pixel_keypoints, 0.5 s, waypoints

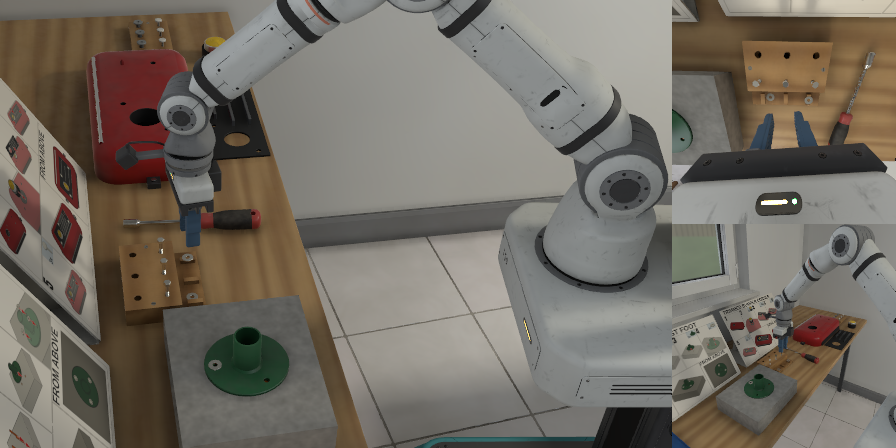R -220 10 1478, -8 78 62, -33 -61 72, 29. Base. Camera 1065, 7 -78 -63

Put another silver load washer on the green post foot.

R349444561352548559348519558 B501500500
